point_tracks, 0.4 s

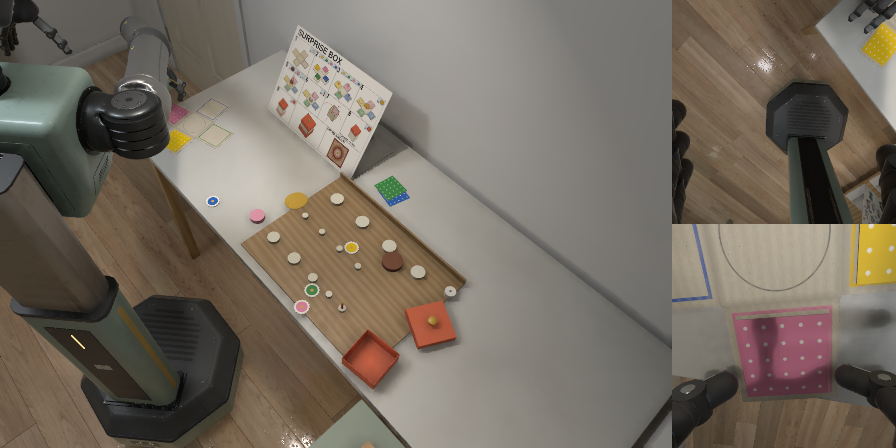R -548 -394 1759, 2 57 82, -56 68 -47, 64, tips 0 -40 136, 23 93 137, 0 41 138, -23 93 136. L -771 -458 1361, -1 58 82, 100 8 -5, 126, tips 0 76 145, 23 -74 147, 0 -74 147, -23 -74 147. Base. Camera 1252, 1 -58 -82
0: (160.7, 76.5, 1.661)
1: (179.7, 98.1, 1.779)
2: (162.1, 112.6, 1.739)
3: (0.000, -0.040, 0.136)
4: (0.023, 0.093, 0.137)
5: (0.000, 0.041, 0.138)
6: (-0.023, 0.093, 0.136)
10: (14.0, 3.2, 1.263)
11: (64.2, 47.6, 1.358)
12: (9.5, 44.0, 1.365)
13: (0.000, 0.076, 0.145)
14: (0.023, -0.074, 0.147)
15: (0.000, -0.074, 0.147)
16: (-0.023, -0.074, 0.147)
base: (0.000, 0.000, 0.000)

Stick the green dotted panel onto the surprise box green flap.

0: (178.1, 67.8, 1.597)
1: (195.8, 91.2, 1.715)
2: (178.2, 105.7, 1.675)
3: (0.000, -0.041, 0.138)
4: (0.023, 0.102, 0.129)
5: (0.000, 0.040, 0.140)
6: (-0.023, 0.101, 0.130)
10: (14.6, 3.2, 1.263)
11: (64.7, 47.7, 1.358)
12: (10.0, 44.0, 1.365)
